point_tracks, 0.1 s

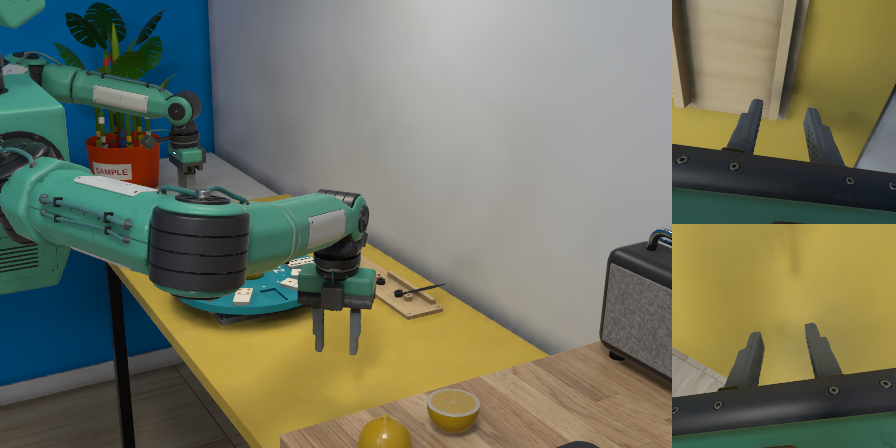R 1 183 1328, 0 94 34, 98 7 -17, 42. L -348 -66 2035, 0 94 33, -46 -30 84, 42. Base. Camera 1461, 0 -94 -33
0: (336.1, 270.6, 1.287)
1: (316.0, 341.0, 1.334)
2: (355.7, 344.7, 1.323)
10: (183.7, 145.0, 1.995)
11: (182.3, 191.3, 2.061)
12: (190.6, 198.5, 2.009)
base: (0.000, 0.000, 0.000)

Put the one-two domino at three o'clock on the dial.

0: (344.5, 285.0, 1.239)
1: (323.3, 361.2, 1.275)
2: (364.7, 358.3, 1.284)
10: (183.6, 145.0, 1.995)
11: (182.3, 191.4, 2.061)
12: (190.6, 198.5, 2.009)
